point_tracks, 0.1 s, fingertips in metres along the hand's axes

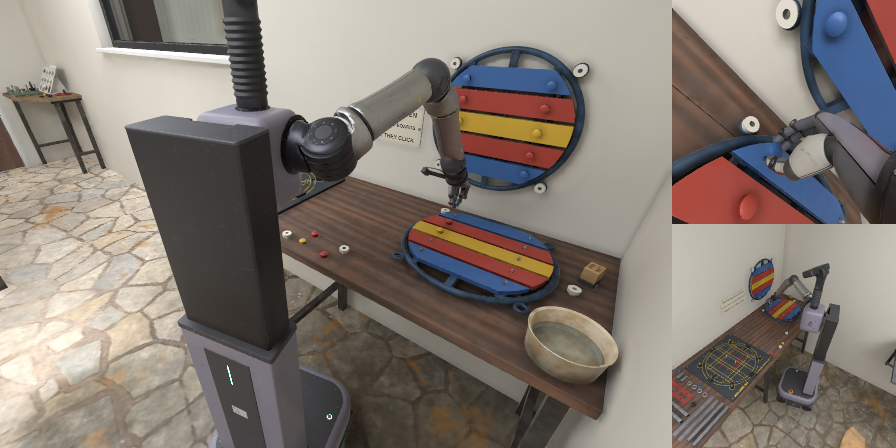R 396 -68 1103, 0 86 51, 71 -36 61, 15, tips 13 25 104, 20 54 105, 5 52 105, -8 36 47. Base. Camera 594, 0 -86 -51
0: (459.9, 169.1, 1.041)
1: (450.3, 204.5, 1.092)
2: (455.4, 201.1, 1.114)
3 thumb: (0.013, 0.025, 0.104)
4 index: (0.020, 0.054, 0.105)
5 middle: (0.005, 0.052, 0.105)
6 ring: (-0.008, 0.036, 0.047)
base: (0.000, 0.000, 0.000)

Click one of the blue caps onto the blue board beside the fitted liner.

0: (464.1, 171.8, 1.039)
1: (455.5, 206.4, 1.094)
2: (458.6, 204.5, 1.106)
3 thumb: (0.014, 0.034, 0.102)
4 index: (0.020, 0.048, 0.104)
5 middle: (0.005, 0.050, 0.104)
6 ring: (-0.008, 0.035, 0.048)
